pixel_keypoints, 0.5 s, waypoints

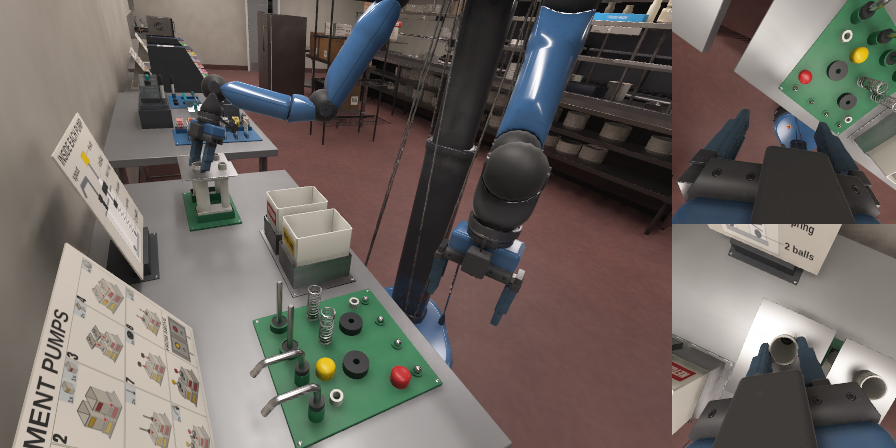R -407 -178 1002, -27 94 18, -86 -32 39, 38. L 210 122 546, -9 85 52, -81 -37 46, 94. Base. Camera 589, 9 -85 -52

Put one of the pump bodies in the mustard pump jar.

R375312416369379425363376411 L651519500595587500663636500 B500500500
